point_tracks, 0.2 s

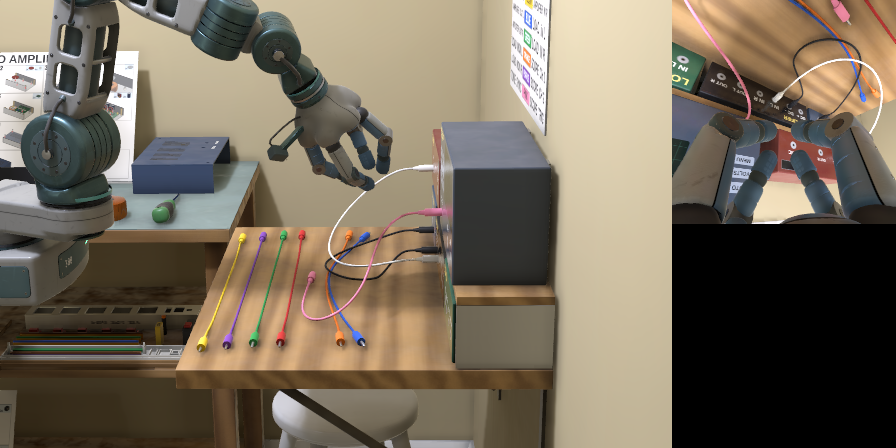R 46 -82 1711, 51 66 55, 5 -67 74, 29, tips 0 -24 158, 24 0 158, 0 24 158, -24 0 158. Base. Camera 604, -2 -96 -29
0: (324.5, 113.4, 1.645)
1: (364.4, 179.6, 1.693)
2: (365.5, 159.6, 1.729)
3: (0.000, -0.024, 0.158)
4: (0.024, 0.000, 0.158)
5: (0.000, 0.024, 0.158)
6: (-0.024, 0.000, 0.158)
base: (0.000, 0.000, 0.000)

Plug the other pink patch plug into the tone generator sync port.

0: (318.7, 114.8, 1.640)
1: (356.1, 179.7, 1.697)
2: (352.5, 159.6, 1.734)
5: (0.000, 0.025, 0.158)
